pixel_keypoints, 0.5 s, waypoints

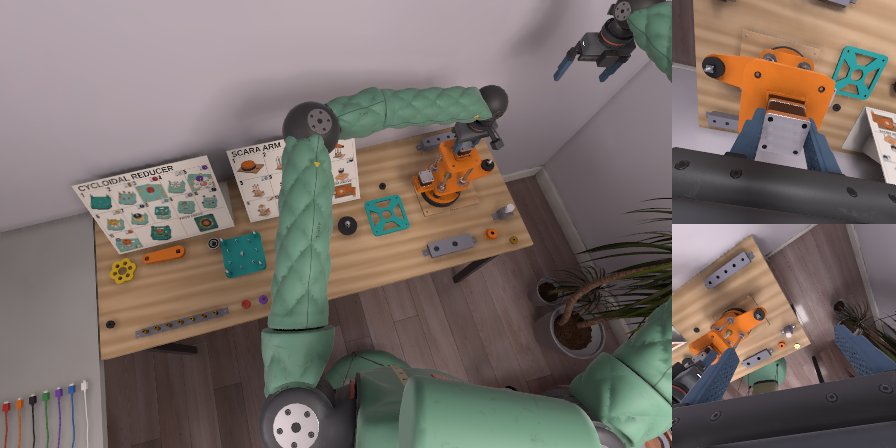R 649 -393 1012, 0 35 94, 100 3 -1, 110. L 393 -237 1174, -1 35 94, -97 24 -10, 42. Base. Camera 1329, 0 -35 -94

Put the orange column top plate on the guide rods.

R772224500 L638352509617389509632384508 B500500500
